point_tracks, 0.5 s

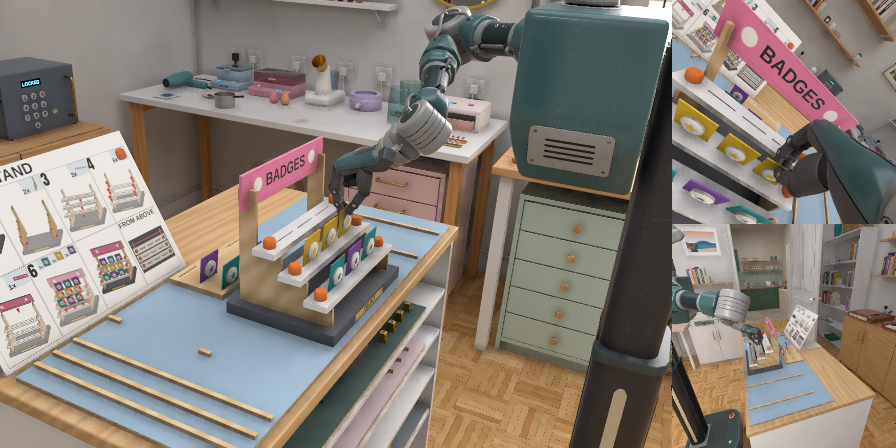R 19 -32 1198, -16 83 53, -87 -37 33, 0, tips 15 40 123, 24 53 125, 7 53 124, -10 43 56, -22 42 51. Base. Camera 624, 4 -91 -40
0: (356.6, 148.6, 1.135)
1: (350.1, 207.9, 1.195)
2: (340.7, 204.0, 1.201)
3: (0.015, 0.040, 0.123)
4: (0.024, 0.053, 0.125)
5: (0.007, 0.053, 0.124)
6: (-0.010, 0.043, 0.056)
7: (-0.022, 0.042, 0.051)
base: (0.000, 0.000, 0.000)

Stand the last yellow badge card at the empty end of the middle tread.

0: (359.6, 148.7, 1.148)
1: (350.9, 209.5, 1.199)
2: (341.6, 205.7, 1.206)
3: (0.015, 0.050, 0.119)
4: (0.022, 0.048, 0.123)
5: (0.006, 0.048, 0.122)
7: (-0.021, 0.041, 0.051)
